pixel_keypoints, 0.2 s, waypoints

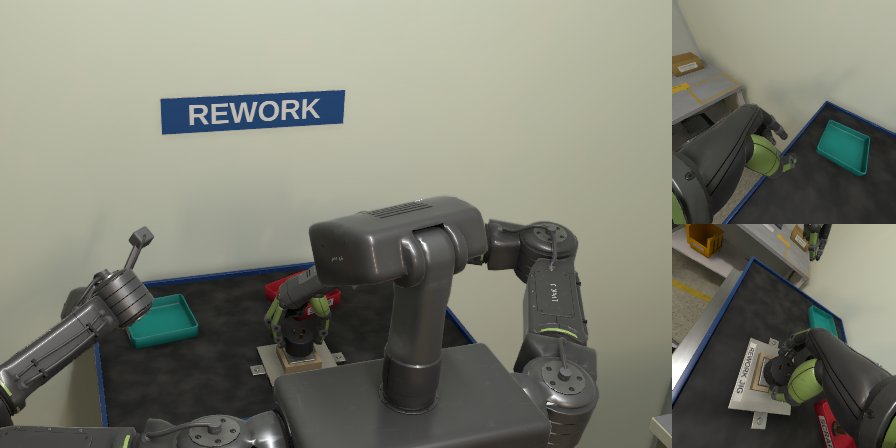R -63 198 1380, -4 89 45, -100 0 -9, 48, tips 15 15 125, 24 78 125, 6 78 126, -10 41 66, -22 39 59. L -362 155 1269, 12 44 89, 96 17 -21, 14, tips 15 -27 124, 15 -68 125, 6 -44 74, -10 -40 66, -21 -39 59. Base. Camera 867, 6 -89 -45

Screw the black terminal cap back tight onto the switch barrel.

R465580499482662508444675491t500499500i500500500m500501500r500500500l500500500 L245602500285646500264640501t500500500i501500500m500500500r500500500l500500500 B500500500
